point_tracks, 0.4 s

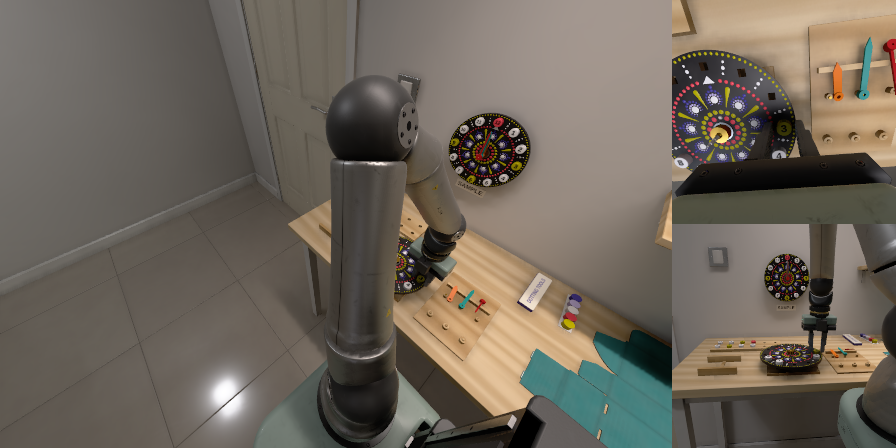R 248 155 710, 0 68 73, 66 55 -52, 31. Base. Camera 672, 0 -70 -72
0: (432.5, 251.7, 0.622)
1: (413.2, 270.6, 0.723)
2: (428.0, 282.3, 0.696)
base: (0.000, 0.000, 0.000)

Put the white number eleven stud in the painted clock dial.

0: (430.0, 230.5, 0.624)
1: (411.1, 252.3, 0.725)
2: (425.8, 263.3, 0.699)
